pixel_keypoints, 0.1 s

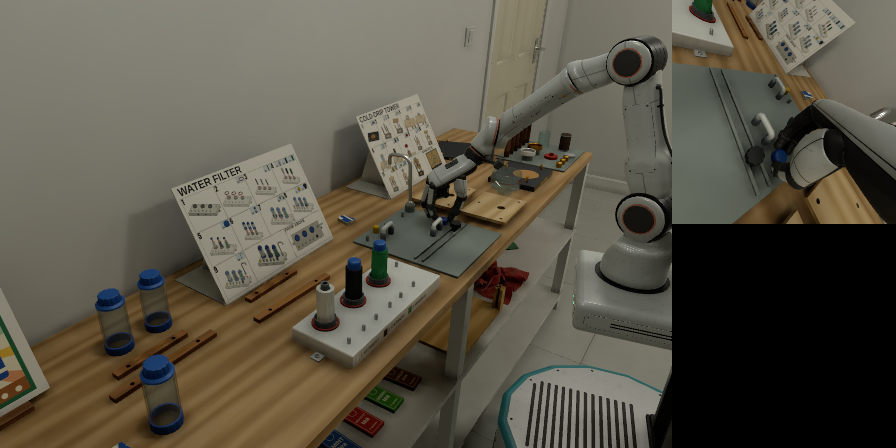R 327 -22 1638, 1 89 45, -100 1 0, 21, tips 21 43 176, 33 85 178, 9 86 178, -14 58 83, -30 58 75. Base. Camera 1517, 0 -90 -44

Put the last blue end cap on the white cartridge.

R609426495610482495602481495t500511497i499495498m500494497r499501497l500501498 B500500500
